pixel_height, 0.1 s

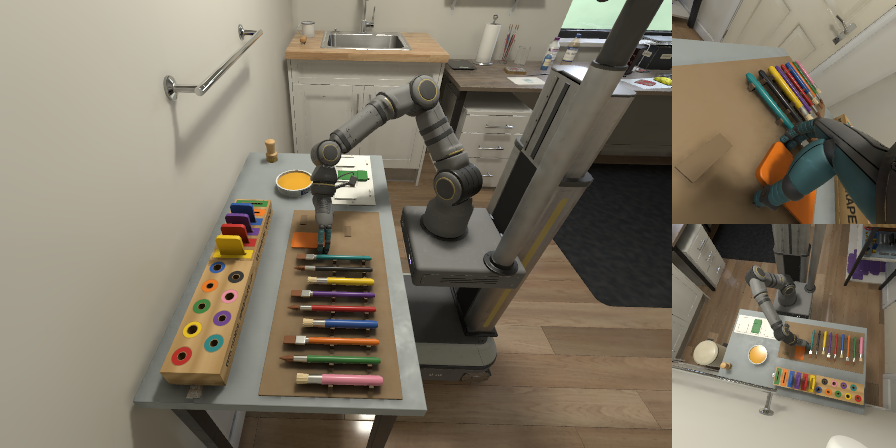R -23 566 580, -8 100 0, -2 0 -100, 68, tips 12 -1 105, 20 79 105, 5 79 105. Base. Camera 577, 1 66 75, 100 -1 0

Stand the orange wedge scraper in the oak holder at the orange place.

R323238011500500500488t500508500i500491500m500491500 B500500500
